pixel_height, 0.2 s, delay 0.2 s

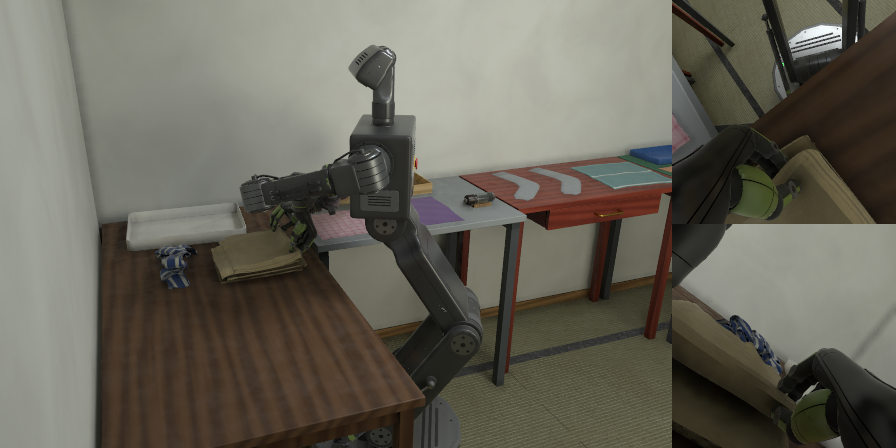R -214 835 2052, -59 78 -21, -74 -63 -25, 4, tips 17 41 123, 22 61 126, 4 59 126, -13 55 122, -28 54 109. L -150 834 1874, -58 79 -21, -74 -62 -26, 3, tips 21 -41 123, 21 -61 126, 4 -57 125, -13 -54 122, -28 -54 109. Base. Camera 899, 0 37 93, 100 1 0

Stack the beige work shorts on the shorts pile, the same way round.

R280230054499500503496t502525488i498481492m500491496r500497499l500500500 L295251055499500503497t498475488i500519493m500507497r501501500l500500500 B500500500
